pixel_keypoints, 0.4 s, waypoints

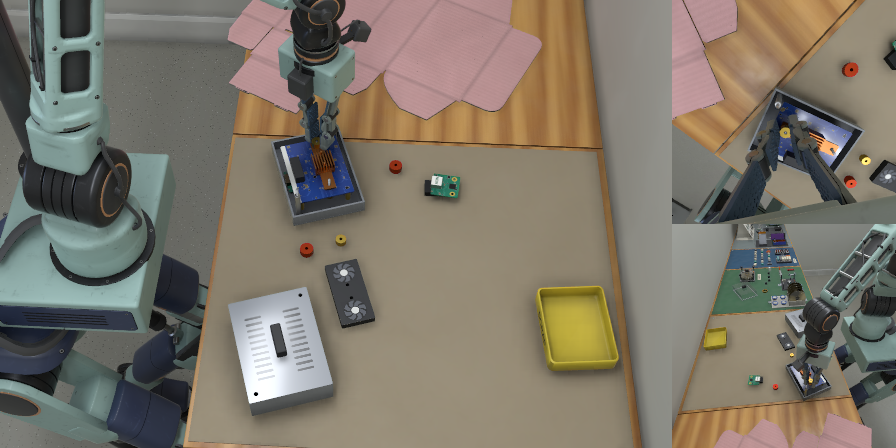R -26 -142 1450, 1 56 83, 82 47 -33, 15. Base. Camera 1176, -1 -57 -82

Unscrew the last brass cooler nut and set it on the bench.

R477283501473362496486361505 B500500500
